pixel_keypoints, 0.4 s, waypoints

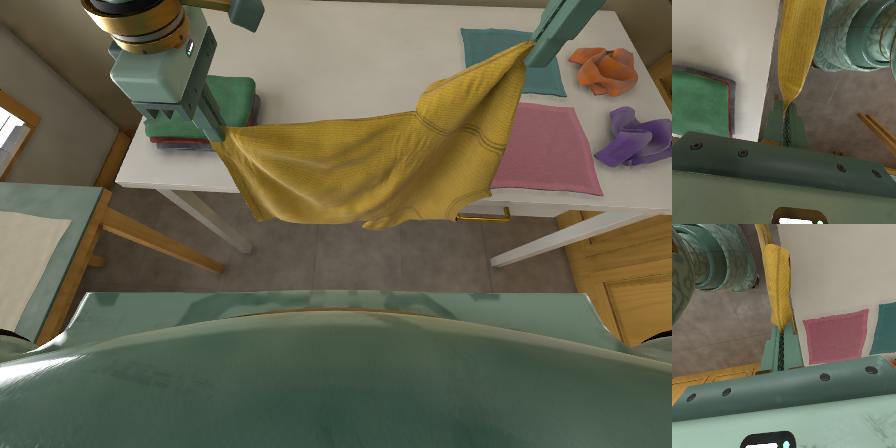R 198 -170 242, 1 36 93, 5 -93 36, 3. L -160 -128 334, 0 36 93, -6 93 -35, 5. Base. Head 0 69. Camera 1291, 0 -36 -93

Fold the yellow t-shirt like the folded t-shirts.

R870061489706246498701227491 L319213499377365502382347497 B507500500 E499498
